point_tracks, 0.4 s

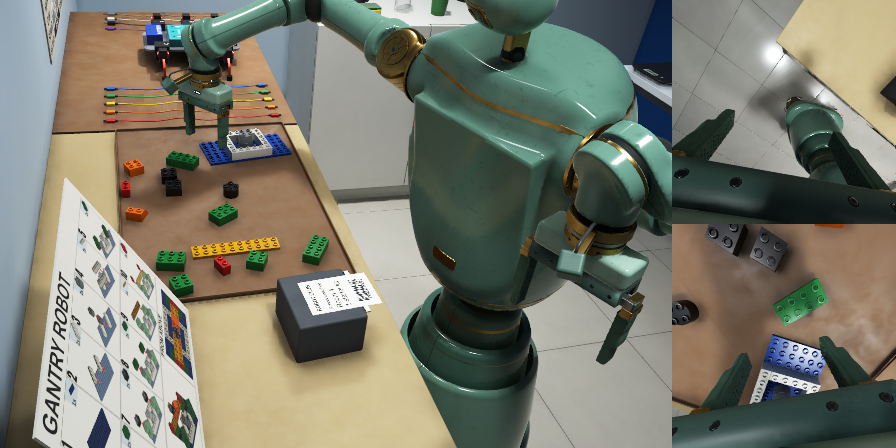R -281 -192 1413, -9 82 56, -84 -37 41, 80. L 265 114 768, -9 82 57, -65 -48 59, 110. Base. Camera 1563, 9 -82 -57
0: (204.1, 81.9, 1.346)
1: (223.0, 141.6, 1.393)
2: (188.0, 127.1, 1.433)
10: (592.4, 238.1, 0.700)
11: (515.3, 290.4, 0.807)
12: (609.7, 353.4, 0.730)
base: (0.000, 0.000, 0.000)

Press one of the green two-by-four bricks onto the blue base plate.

0: (177.5, 90.1, 1.337)
1: (201.3, 147.1, 1.396)
2: (158.6, 137.6, 1.414)
10: (592.5, 238.3, 0.700)
11: (515.4, 290.6, 0.807)
12: (609.9, 353.6, 0.730)
